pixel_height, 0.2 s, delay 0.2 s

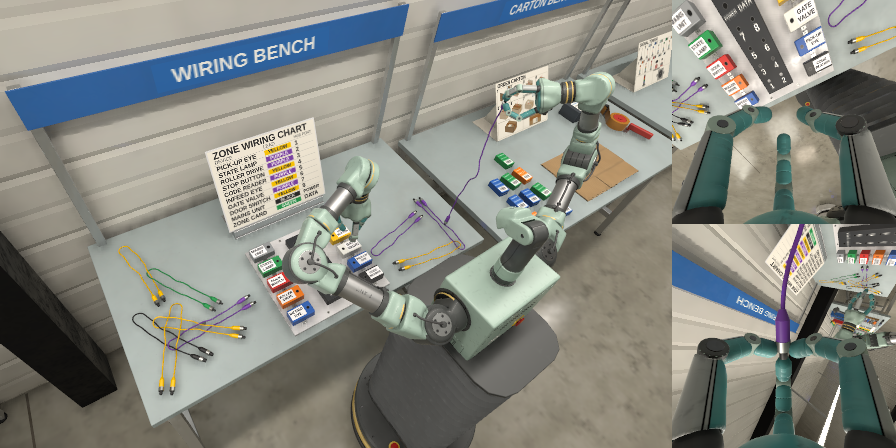R 550 686 1060, -91 37 18, -22 -6 -97, 11, tips 0 -16 132, 13 7 132, -9 5 130. L 133 993 790, 0 100 0, 82 0 58, 34, tips 0 25 146, 21 -12 147, -21 -13 147. Base. Camera 1332, 7 77 63, 100 -9 0

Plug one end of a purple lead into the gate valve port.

R474106637500500500489t500507496i494493495m502498498 L350229339500500500499t500500500i500500500m500500500 B500500500
